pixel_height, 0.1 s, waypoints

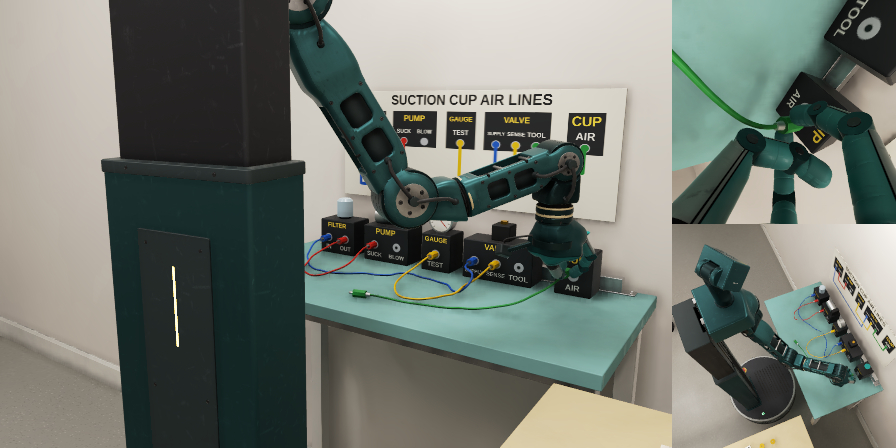R 421 318 1077, 39 74 55, 42 -68 60, 23, tips 0 30 105, 13 8 150, -13 7 150. Base. Camera 376, 0 20 98, 100 0 0

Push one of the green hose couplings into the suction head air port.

R564281041499503500485t500500500i483490489m517490489 B500500500
